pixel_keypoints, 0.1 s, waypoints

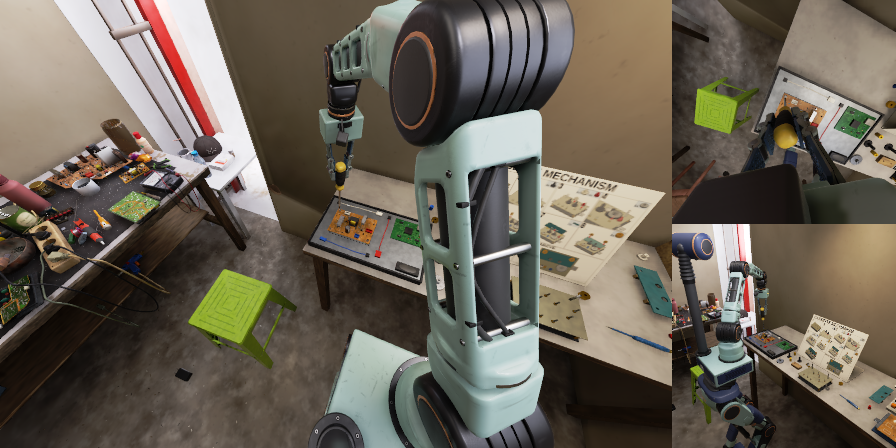R 10 -157 675, -1 57 82, 96 -22 17, 28. Base. Camera 1463, 0 -60 -80

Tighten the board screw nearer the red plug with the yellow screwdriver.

R504360475497416480509413478 B500500500
